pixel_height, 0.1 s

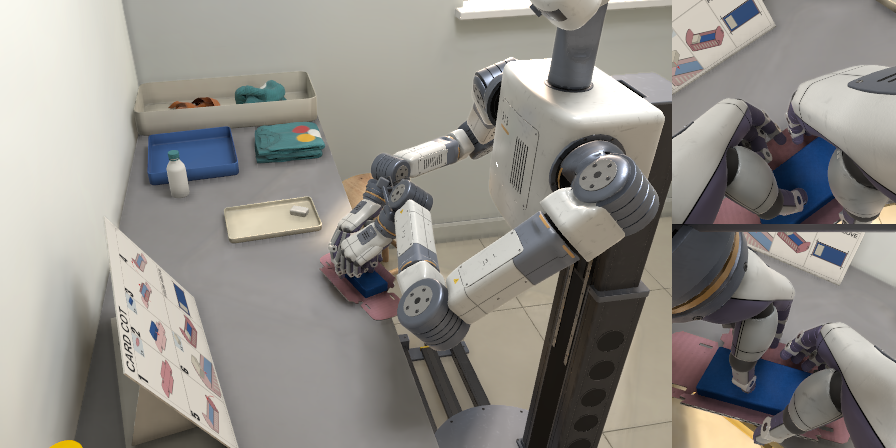R 40 877 1181, 7 93 -37, -92 -9 -39, 80, tips 15 -2 126, 21 90 126, 4 95 125, -12 91 122, -28 93 108. L 29 878 1143, -6 98 17, 94 0 33, 35, tips 13 -11 124, 15 -80 125, 6 -44 74, -10 -40 66, -22 -38 59. Base. Camera 917, -1 55 84, 100 2 0

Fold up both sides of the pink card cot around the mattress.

R358260037502500497481t501510501i500498500m500500500r500500500l500501500 L354272035499500500502t499503500i500500500m500500501r500500500l501500500
